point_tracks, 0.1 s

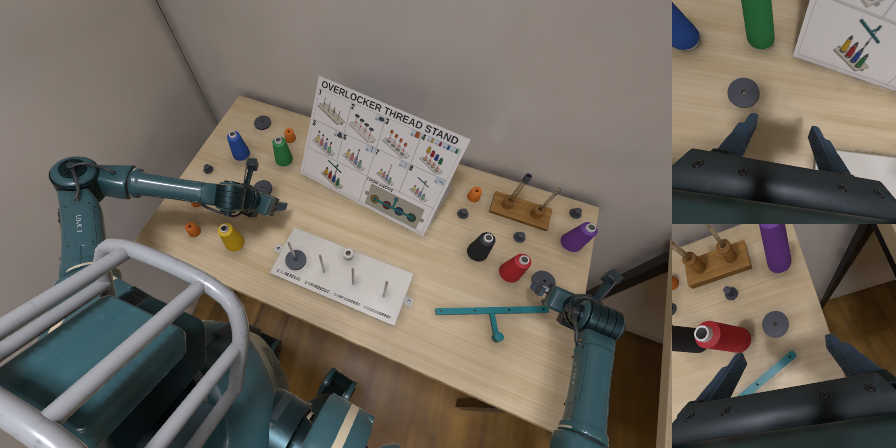R 520 168 853, 28 -2 96, 88 40 -25, 110. L -181 -65 1029, 27 -2 96, 89 40 -24, 71. Base. Camera 963, -5 -44 -90
0: (579.0, 308.4, 0.738)
1: (531.8, 283.7, 0.869)
2: (590.1, 308.9, 0.837)
10: (248.7, 197.7, 0.913)
11: (283.9, 205.9, 1.018)
12: (256.3, 193.5, 1.040)
base: (0.000, 0.000, 0.000)

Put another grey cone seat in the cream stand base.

10: (241.6, 185.1, 0.949)
11: (276.4, 194.2, 1.053)
12: (249.7, 182.4, 1.075)
